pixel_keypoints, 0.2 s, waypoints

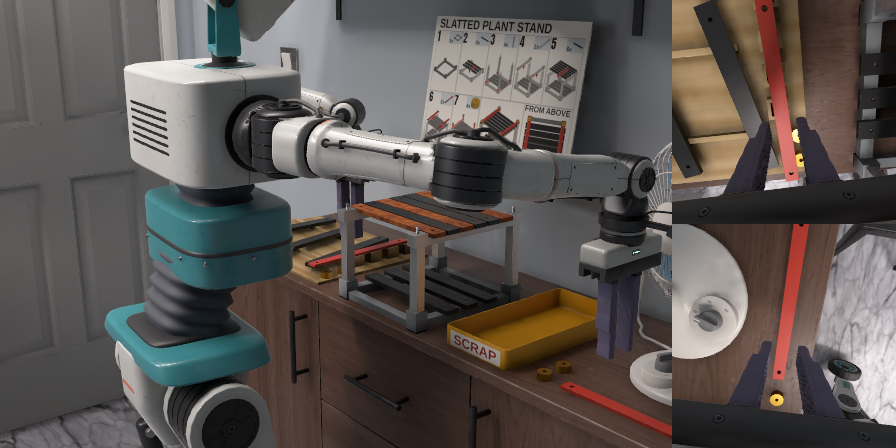R 414 180 1321, 2 96 27, -81 18 -56, 32. L 34 15 1962, 3 96 26, 62 19 -76, 32. Base. Camera 642, -2 -96 -27

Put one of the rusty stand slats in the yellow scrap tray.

R759532519766639518744651519 L508411496519494491504491491 B500500500
